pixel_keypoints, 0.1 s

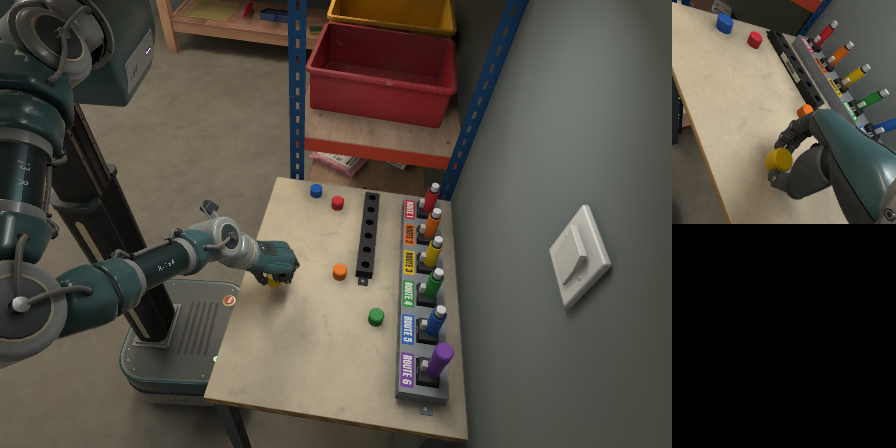R -131 111 883, -7 65 75, 88 -32 35, 24, tips 16 26 124, 23 65 126, 6 65 125, -10 40 62, -21 39 56. Base. Camera 786, 7 -66 -75

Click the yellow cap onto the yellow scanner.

R461509486454567490467560484t501513497i499493498m499492498r500500497l501501498 B500500500
